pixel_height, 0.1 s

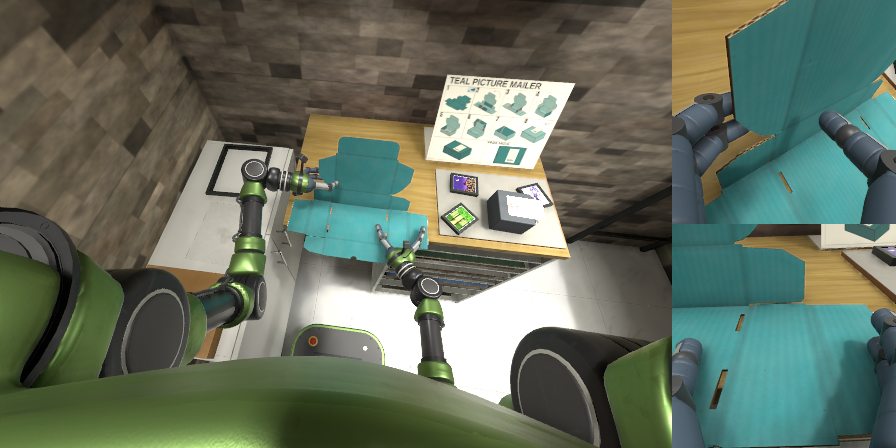R 221 798 389, 15 22 96, 99 -7 -14, 126, tips 0 -75 145, 12 74 147, -12 74 146. L -28 695 528, 70 51 50, 68 -26 -69, 54, tips 0 37 145, 12 -35 146, -12 -34 147. Base. Camera 815, 0 89 46, 100 0 0

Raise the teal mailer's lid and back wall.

R399230011499501500500t500502500m500499501 L323181079481493497501t500500500i500500500m500499500 B500500500
